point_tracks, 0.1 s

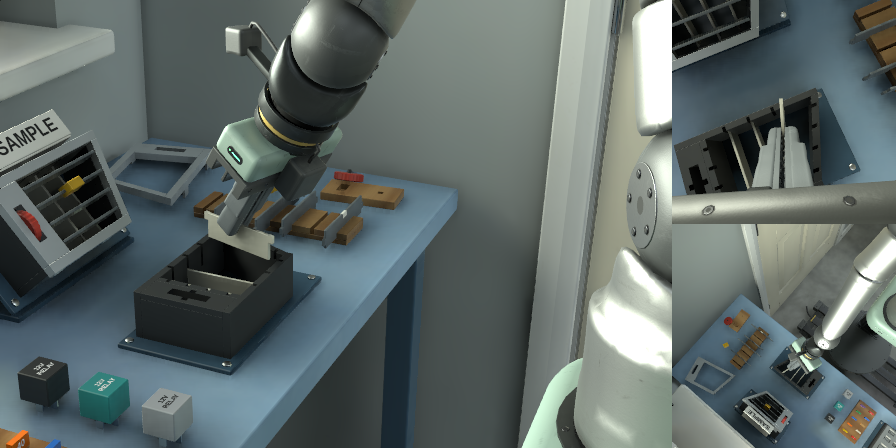R -93 -6 998, -43 63 64, 64 -28 71, 2. Base. Camera 487, 2 -91 -41
0: (287.0, 127.6, 0.921)
1: (226.3, 220.2, 0.991)
2: (243.0, 213.7, 1.006)
base: (0.000, 0.000, 0.000)

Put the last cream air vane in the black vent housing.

0: (288.1, 130.1, 0.922)
1: (227.1, 221.9, 0.992)
2: (242.5, 216.0, 1.006)
